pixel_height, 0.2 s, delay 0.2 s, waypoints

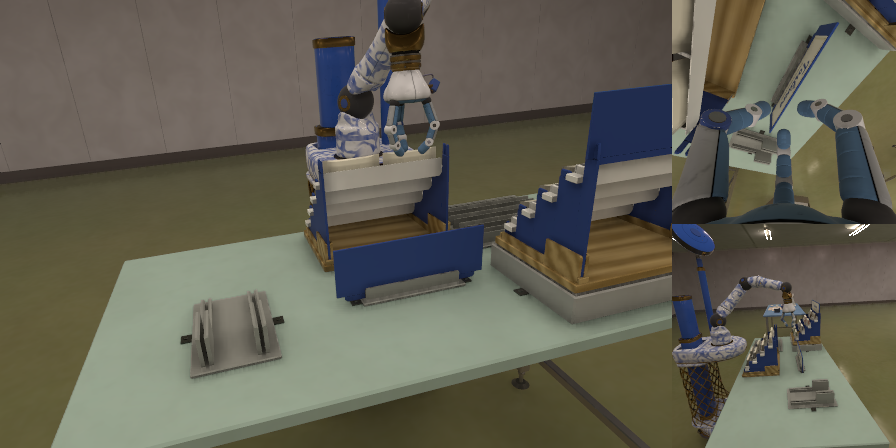R 135 199 917, 1 100 -8, 23 -8 -97, 36, tips 0 -26 146, 23 13 147, -23 13 147. Base. Camera 492, -2 36 93, 100 7 0

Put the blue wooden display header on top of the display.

R409189214498501499501i500500500m500500500 B500500500
